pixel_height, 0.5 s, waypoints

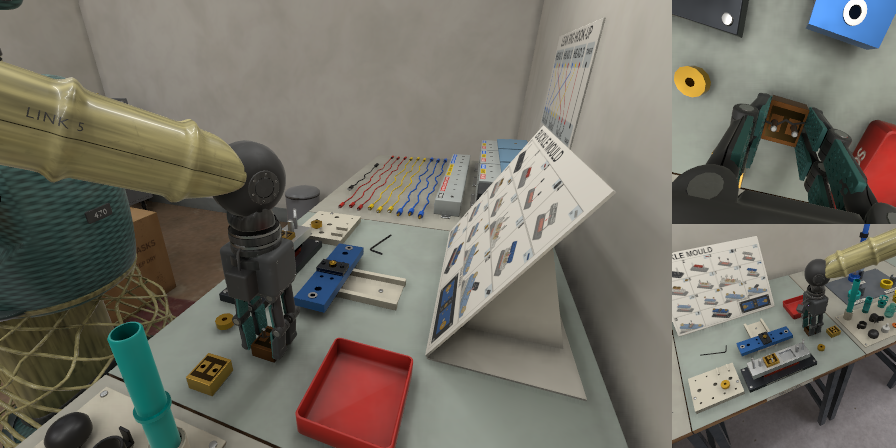R -105 341 375, 0 100 1, 92 1 -38, 38. Camera 372, -1 41 91, 100 2 0

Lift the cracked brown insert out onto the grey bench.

R268332031500500500515
